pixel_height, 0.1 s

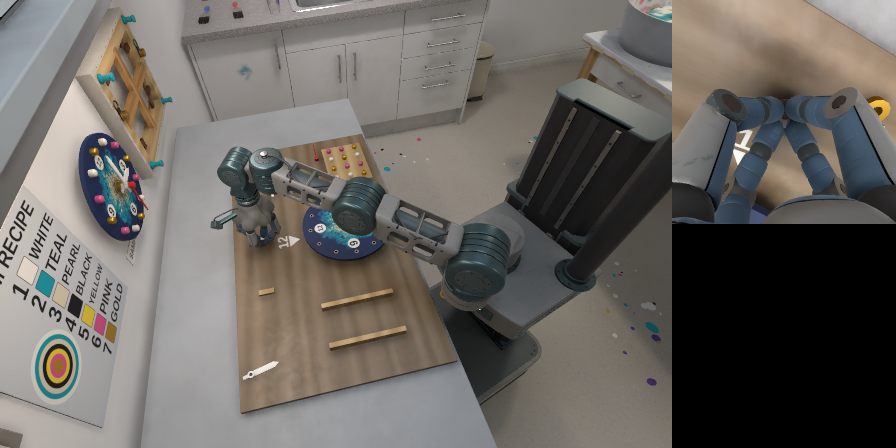R -255 799 612, -1 100 0, 11 0 99, 10, tips 0 -14 158, 15 0 158, 0 15 158, -14 0 158. Base. Camera 839, -5 77 63, 100 6 0

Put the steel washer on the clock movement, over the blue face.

R272232055500500500490t500507497i489500495m500489495r510500495 B500500500
